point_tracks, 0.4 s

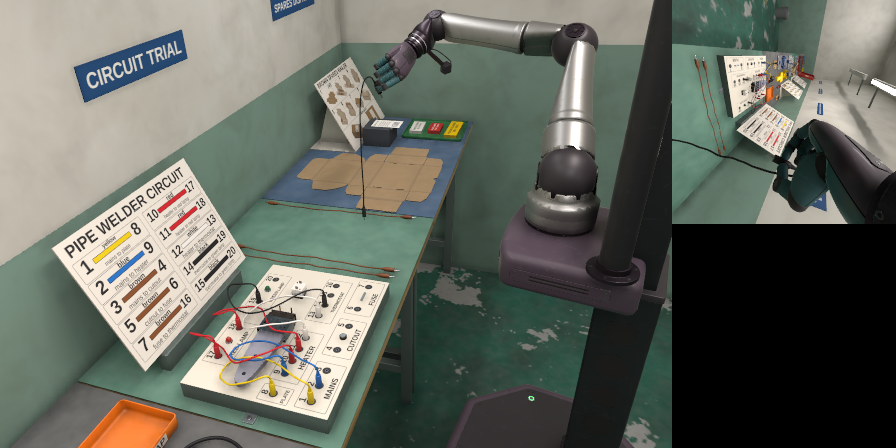R 100 -351 1398, -77 49 40, -12 50 -86, 0, tips 18 35 107, 19 55 108, 7 44 67, -10 42 59, -21 41 53. Base. Camera 1591, -7 -86 -50
0: (411.6, 60.0, 1.351)
1: (373.5, 87.1, 1.407)
2: (373.1, 89.4, 1.390)
3: (0.018, 0.035, 0.107)
4: (0.019, 0.055, 0.108)
5: (0.007, 0.044, 0.067)
6: (-0.010, 0.042, 0.059)
7: (-0.021, 0.041, 0.053)
base: (0.000, 0.000, 0.000)

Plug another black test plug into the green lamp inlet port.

0: (415.4, 38.3, 1.317)
1: (375.9, 67.9, 1.367)
2: (376.0, 69.8, 1.350)
3: (0.019, 0.038, 0.105)
4: (0.019, 0.052, 0.106)
5: (0.007, 0.045, 0.067)
